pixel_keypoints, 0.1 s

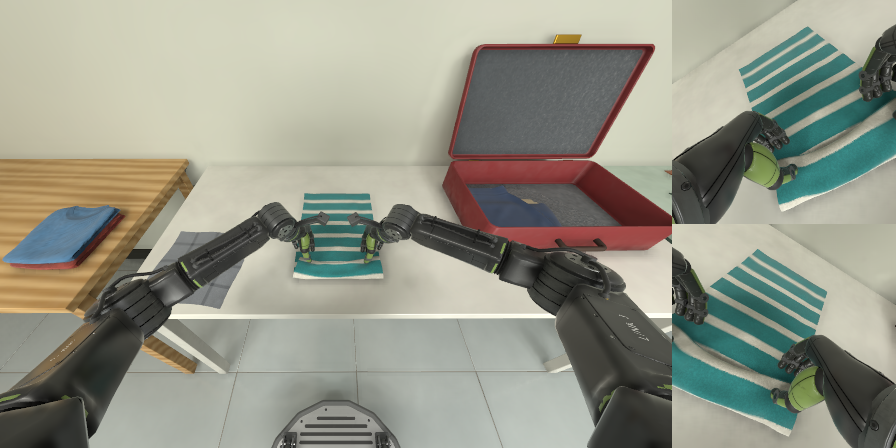R 91 91 726, -21 81 55, 0 -57 82, 32, tips 15 23 125, 21 70 126, 4 70 125, -13 71 121, -28 73 109. L -80 89 725, 19 81 55, -1 56 -83, 32, tips 15 -23 124, 21 -70 125, 4 -71 125, -13 -71 122, -28 -73 109. Base. Head 0 46. Camera 625, 0 -69 -72

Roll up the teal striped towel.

R541495467530552478529530485t500496500i500504500m500504500r500504500l500504500 L460494466472551477474529484t500505500i500496500m500496500r500496500l500496500 E500499
